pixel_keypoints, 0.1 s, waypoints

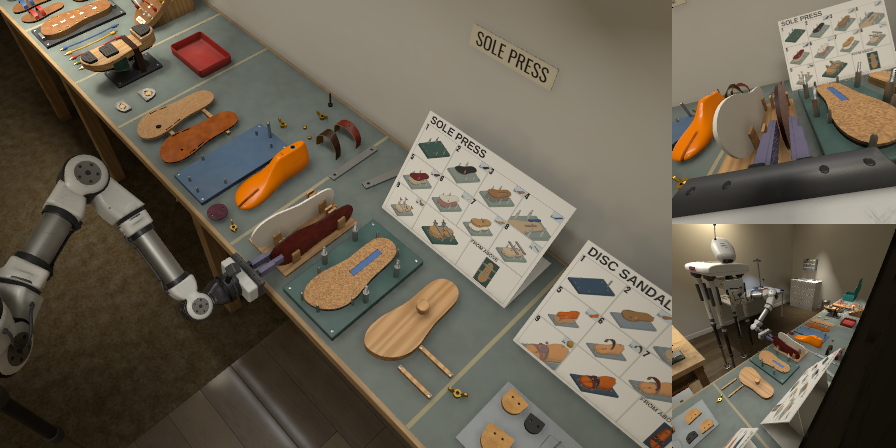R -146 80 1342, 74 -47 48, 67 59 -45, 15. Base. Camera 2043, -1 -59 -80

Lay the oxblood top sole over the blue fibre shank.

R399586499437544497442551502 B500500500
